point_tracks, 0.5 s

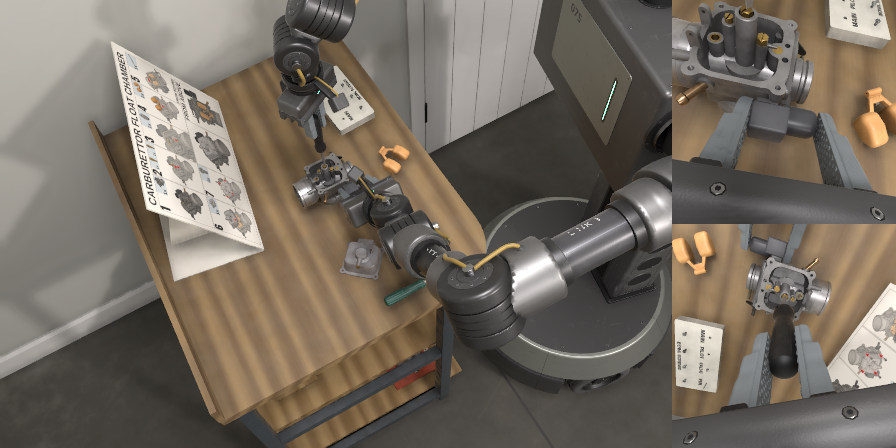R -38 -178 1242, 12 49 87, -53 77 -36, 19. L 41 -73 1373, -31 -33 89, 88 -46 13, 50. Base. Camera 1989, -12 -49 -86
0: (303.9, 81.3, 1.138)
1: (320.2, 117.5, 1.249)
2: (308.5, 132.9, 1.235)
10: (376.7, 204.9, 1.266)
11: (370.4, 178.7, 1.378)
12: (339.8, 194.5, 1.368)
base: (0.000, 0.000, 0.000)

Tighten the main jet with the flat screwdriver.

0: (303.4, 82.2, 1.139)
1: (316.9, 122.0, 1.247)
2: (310.9, 129.9, 1.240)
10: (376.6, 205.0, 1.267)
11: (368.1, 180.2, 1.378)
12: (342.0, 193.7, 1.370)
